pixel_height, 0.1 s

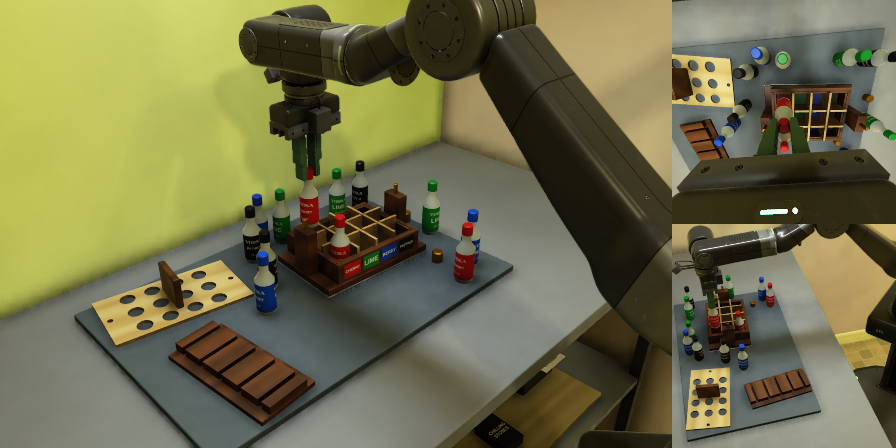R -54 434 978, 0 100 0, 73 0 68, 16. Base. Camera 621, -1 48 88, 100 2 0

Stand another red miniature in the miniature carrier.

R307185157500500500493 B500500500
